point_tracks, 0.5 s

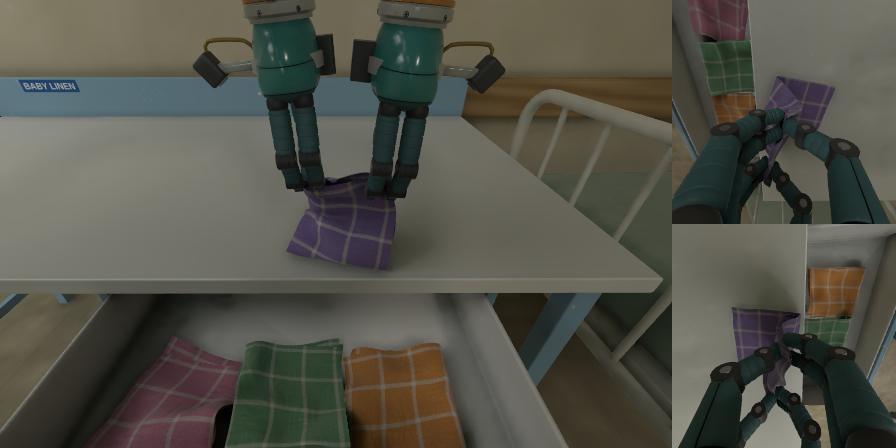R 50 -43 332, -8 81 58, 0 59 -81, 0, tips 0 -6 143, 12 6 145, -12 7 145. L -31 -55 343, 10 80 59, 0 -59 81, 0, tips 0 7 143, 12 -8 145, -12 -8 145. Base. Head 0 34. Camera 1058, 0 -83 -56
0: (404.4, 59.9, 0.262)
1: (379.6, 179.1, 0.340)
2: (381.8, 187.9, 0.324)
3: (0.000, -0.006, 0.143)
4: (0.012, 0.006, 0.145)
5: (-0.012, 0.007, 0.145)
10: (286.5, 54.1, 0.273)
11: (307.8, 170.4, 0.352)
12: (306.5, 178.6, 0.335)
13: (0.000, 0.007, 0.143)
14: (0.012, -0.008, 0.145)
15: (-0.012, -0.008, 0.145)
base: (0.000, 0.000, 0.000)
head: (0.000, 0.599)

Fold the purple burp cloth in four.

0: (410.7, 68.7, 0.223)
1: (380.0, 194.7, 0.308)
2: (382.2, 206.8, 0.293)
3: (0.000, -0.001, 0.141)
4: (0.012, 0.002, 0.143)
5: (-0.012, 0.002, 0.143)
10: (269.4, 63.2, 0.232)
11: (298.7, 186.1, 0.318)
12: (297.0, 197.8, 0.303)
13: (0.000, 0.004, 0.141)
14: (0.012, -0.004, 0.144)
15: (-0.012, -0.004, 0.143)
